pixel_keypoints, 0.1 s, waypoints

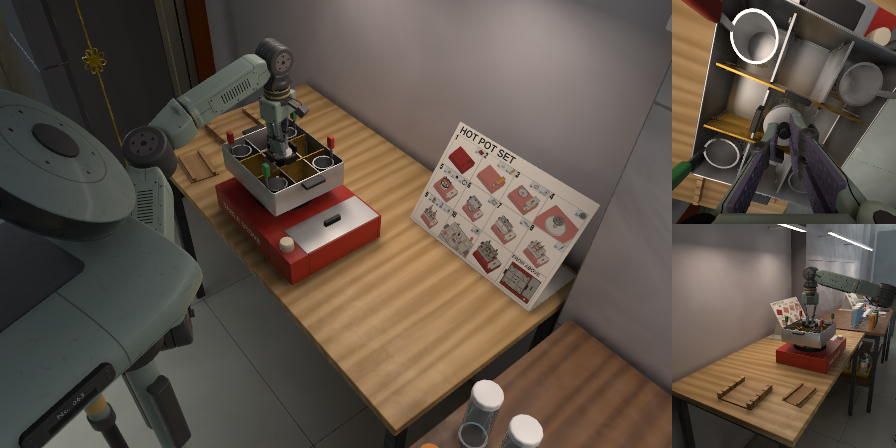R -143 -204 1459, -1 73 68, -52 58 -63, 14. Base. Camera 1080, 0 -73 -68

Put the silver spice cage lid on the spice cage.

R441327506447383503442390507 B500500500
